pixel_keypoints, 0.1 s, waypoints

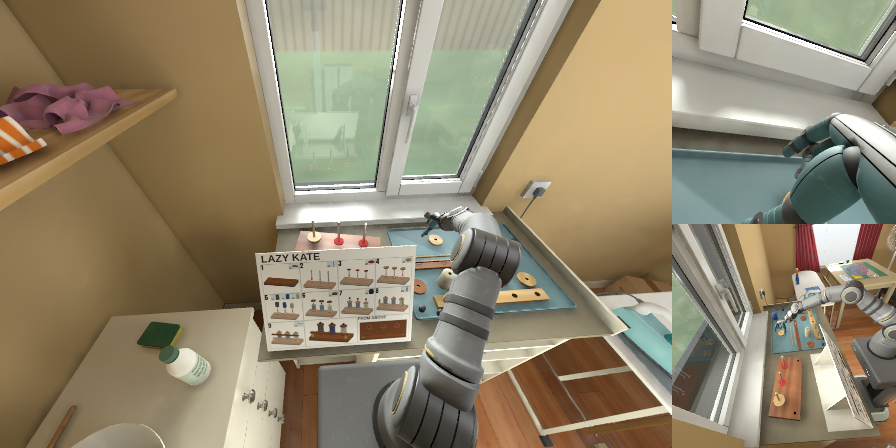R 356 16 887, -33 54 77, 47 -61 63, 44, tips 13 0 105, 13 78 106, 5 37 62. Base. Camera 718, 0 -72 -69

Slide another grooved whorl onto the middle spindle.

R623488523598518530602506518t500500500i500499500m500500500 B500500500
